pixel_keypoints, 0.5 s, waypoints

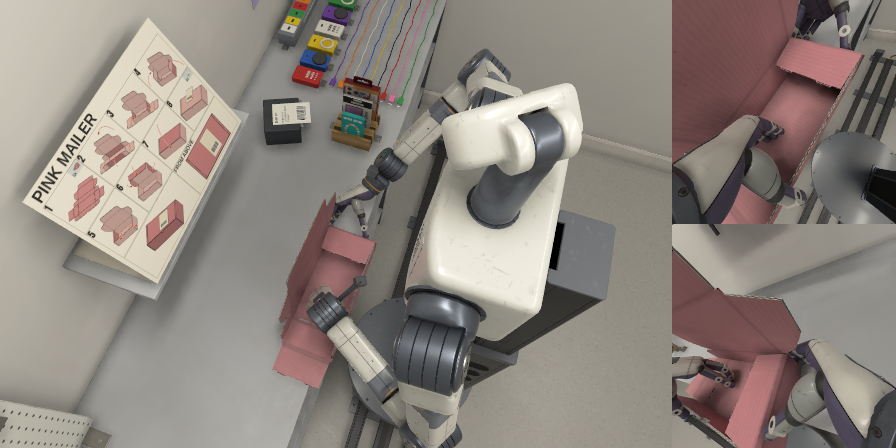R 23 21 1423, -11 99 8, -93 -13 34, 96, tips 9 -14 122, 21 105 124, 4 107 125, -13 107 122, -28 105 102. L 8 223 1354, 38 49 78, 56 55 -62, 92, tips 15 5 124, 21 -102 125, 4 -102 125, -12 -102 122, -27 -101 104. Base. Camera 2122, 1 -42 -91

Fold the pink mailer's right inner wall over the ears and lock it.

R511446498525515498489507498t512504502i500501500m500499500r500500500l500500500 L484600506514648503491607505t499499501i500500500m499500500r498487497l500499499 B500500500
